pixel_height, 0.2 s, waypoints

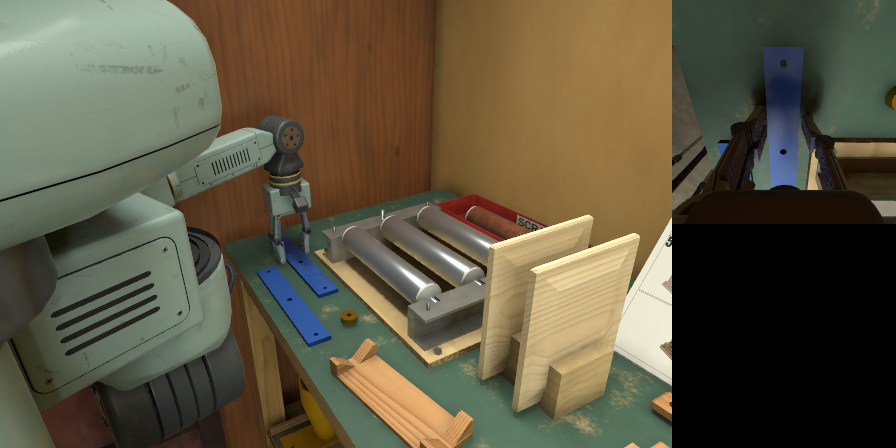R -120 469 895, 0 100 0, 89 0 45, 46. Base. Camera 477, -2 42 91, 100 6 0

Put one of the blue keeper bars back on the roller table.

R291247008500500500463
